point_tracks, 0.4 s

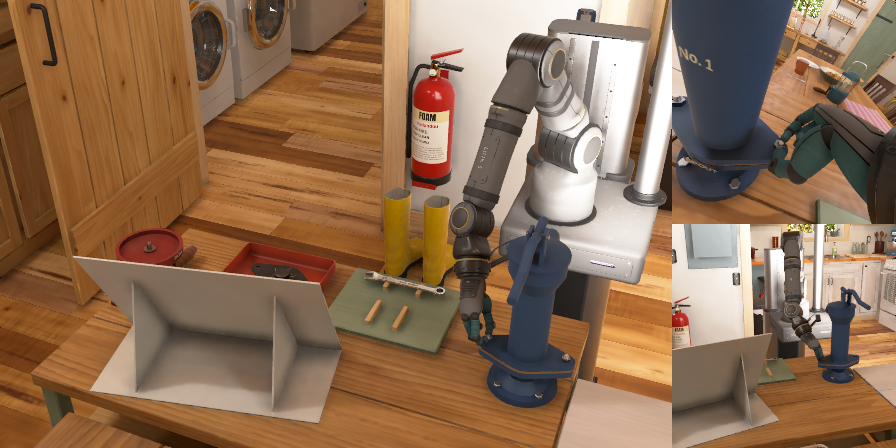R 265 207 1469, 34 90 27, -51 42 -75, 5, tips 14 25 91, 16 48 91, 5 37 55. Base. Camera 1035, -2 -85 -53
0: (465.3, 280.7, 1.437)
1: (488.3, 337.0, 1.479)
2: (483.1, 344.4, 1.460)
3: (0.014, 0.025, 0.091)
4: (0.016, 0.048, 0.091)
5: (0.005, 0.037, 0.055)
base: (0.000, 0.000, 0.000)

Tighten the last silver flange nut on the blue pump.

0: (468.7, 275.9, 1.466)
1: (491.4, 339.6, 1.474)
2: (481.8, 343.1, 1.467)
3: (0.015, 0.035, 0.086)
4: (0.017, 0.043, 0.088)
5: (0.005, 0.038, 0.053)
